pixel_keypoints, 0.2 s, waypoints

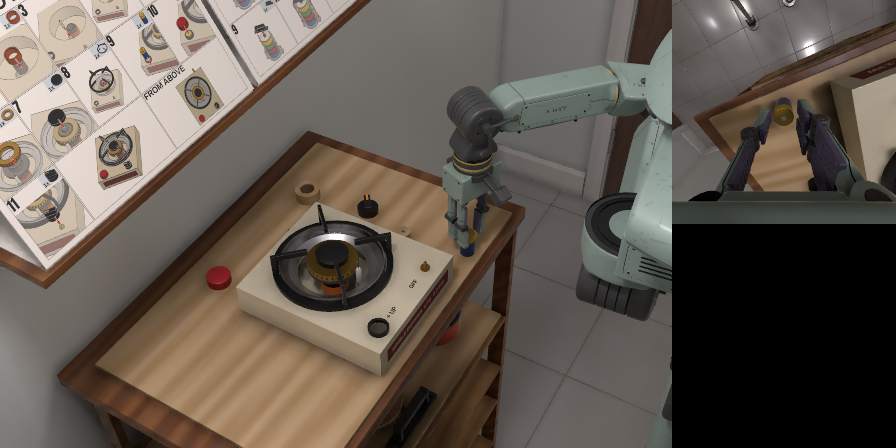R 231 7 1564, 6 72 69, -83 43 -37, 33. Base. Camera 1172, -7 -72 -69

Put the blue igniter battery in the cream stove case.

R634427500638498498623510502 B500500500
